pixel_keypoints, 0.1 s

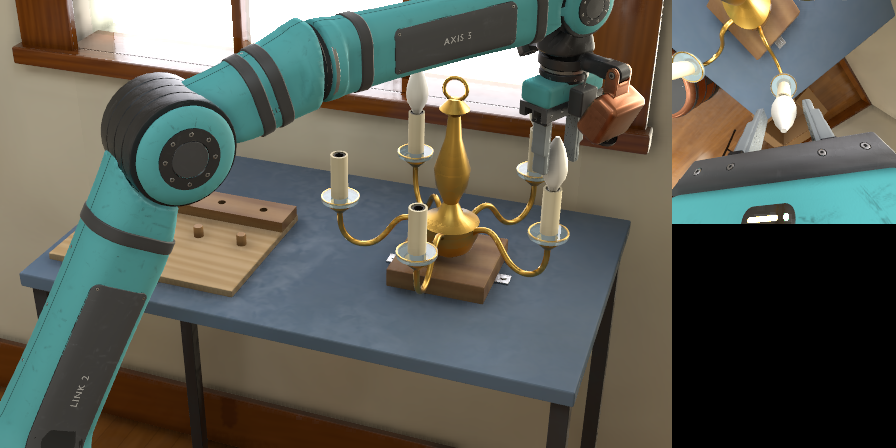R 297 -89 1511, 1 87 50, 77 -32 55, 51. Base. Camera 912, -1 -87 -49

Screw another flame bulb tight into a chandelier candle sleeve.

R727225484702364484736343485 B500500500
